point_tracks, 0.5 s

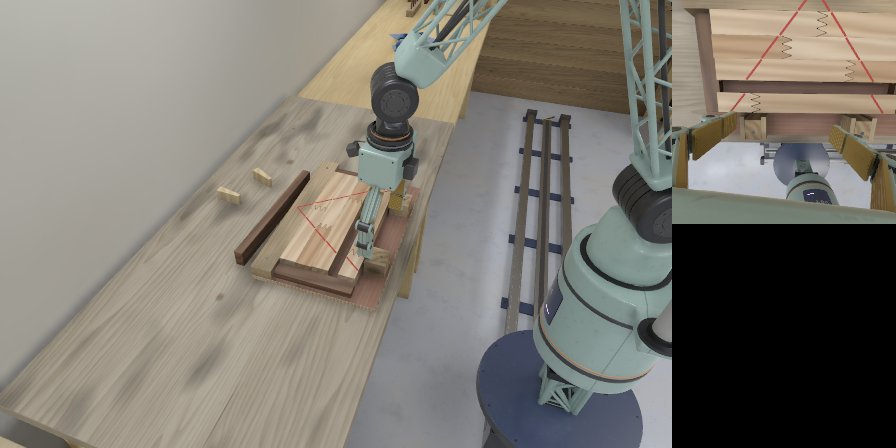R 104 14 1063, 0 74 67, 45 -59 66, 168. Base. Camera 786, 0 -75 -66
0: (384.0, 187.4, 0.983)
1: (363.3, 255.1, 1.000)
2: (395.1, 205.7, 1.125)
base: (0.000, 0.000, 0.000)

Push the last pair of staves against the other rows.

0: (379.8, 205.0, 1.010)
1: (364.6, 272.2, 1.023)
2: (386.8, 220.0, 1.156)
